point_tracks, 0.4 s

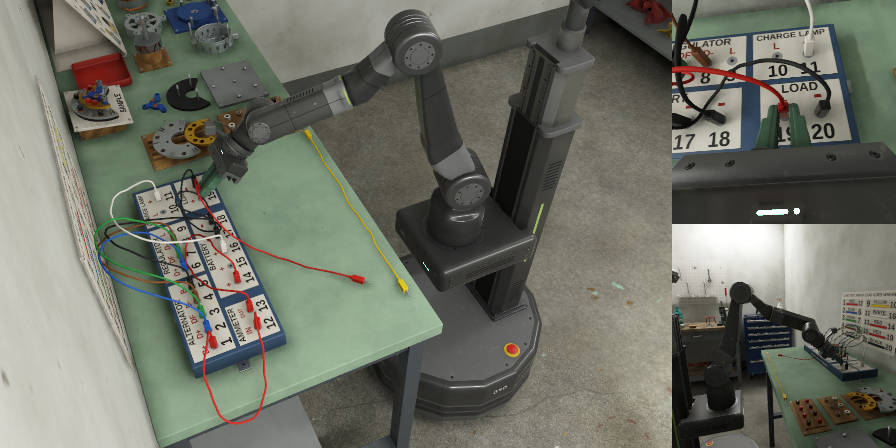R -309 -81 1540, -65 69 32, -41 -67 62, 11. Base. Camera 1146, -1 -67 -74
0: (232.9, 150.6, 1.501)
1: (204.1, 192.3, 1.530)
2: (200.4, 183.9, 1.549)
base: (0.000, 0.000, 0.000)

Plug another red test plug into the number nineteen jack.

0: (232.3, 155.8, 1.511)
1: (203.8, 196.0, 1.545)
2: (201.4, 190.5, 1.557)
